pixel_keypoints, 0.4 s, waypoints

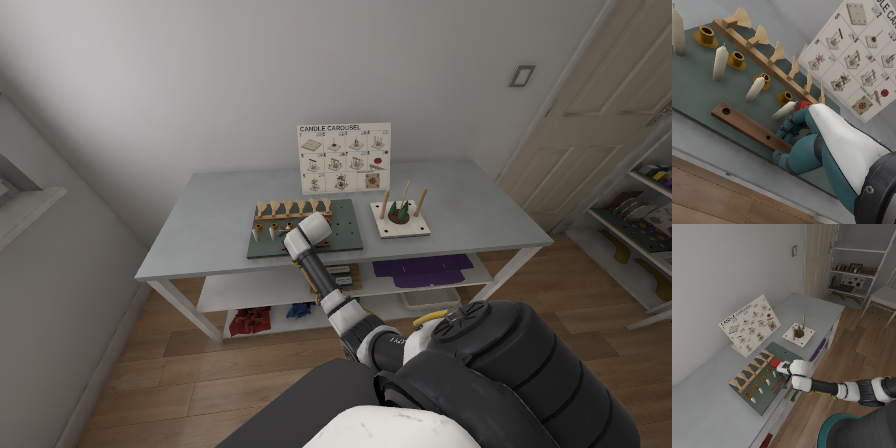R -83 71 832, -1 69 72, -11 -72 69, 18, tips 15 31 124, 24 64 125, 6 65 125, -10 41 63, -21 39 57. Base. Head -36 45. Camera 683, 2 -69 -72

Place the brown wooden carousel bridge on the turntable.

R479481477482521486481514474t502524491i498486495m500487494r500500495l500501496 B500501500
